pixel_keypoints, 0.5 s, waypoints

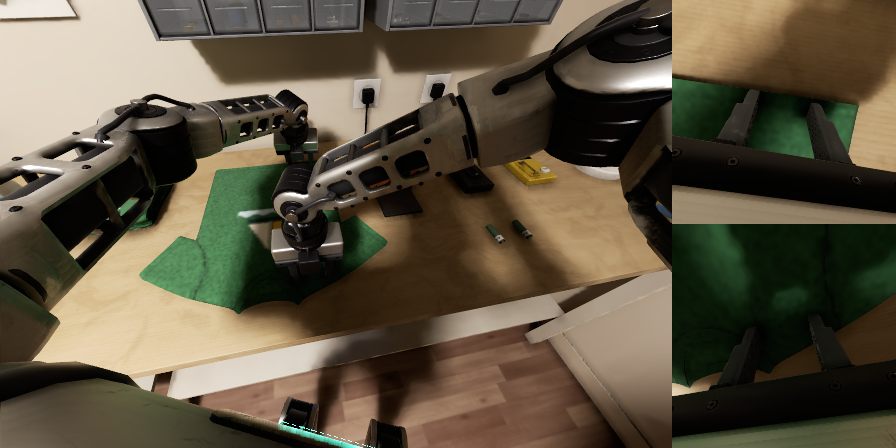R -47 97 464, 0 65 76, 99 -11 10, 50. L -107 -188 708, -4 29 96, 100 -7 7, 50. Base. Head 12 49. Camera 428, 0 -66 -75

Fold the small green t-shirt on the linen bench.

R471517509461575507491569505 L459369508473407506454409507 B500500500 E500500
